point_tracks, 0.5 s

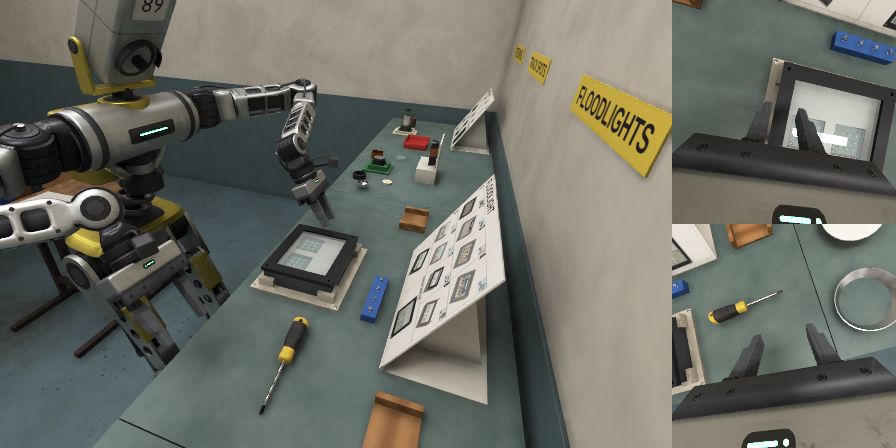R -241 156 550, 49 85 21, -42 44 -79, 60. L -24 -15 947, 43 85 31, -33 47 -82, 34. Base. Camera 566, 4 -86 -50
0: (135.2, 259.3, 0.524)
1: (200.2, 306.3, 0.582)
2: (161.2, 340.3, 0.518)
10: (305.9, 178.3, 0.910)
11: (322.7, 222.3, 0.925)
12: (329.7, 213.2, 0.969)
base: (0.000, 0.000, 0.000)

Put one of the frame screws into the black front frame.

10: (306.0, 178.7, 0.910)
11: (322.8, 222.7, 0.924)
12: (329.8, 213.6, 0.969)
base: (0.012, 0.000, 0.015)
